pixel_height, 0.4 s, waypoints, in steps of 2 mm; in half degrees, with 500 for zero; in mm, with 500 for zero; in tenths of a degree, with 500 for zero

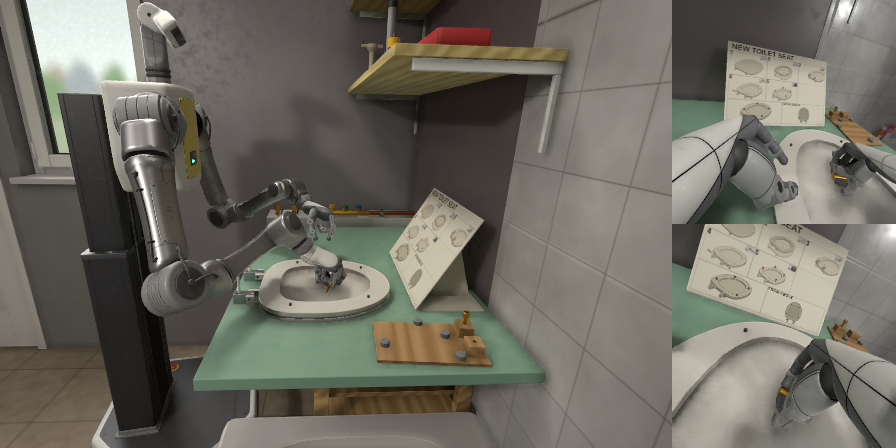R -8 486 936, 9 97 21, 97 -4 -23, 2, tips 18 38 122, 19 64 123, 7 48 68, -11 47 60. L -39 387 1096, 4 71 -71, -100 0 -6, 16, tips 15 -28 135, 16 -73 136, 7 -47 80, -11 -43 72. Base. Camera 1281, 1 30 95, 100 -2 0

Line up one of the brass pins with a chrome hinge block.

R329284398500500500502t500498500i500501500m500500500r500500500 L321236447500500500499t500500500i500500500m500500500r500499499 B500500500
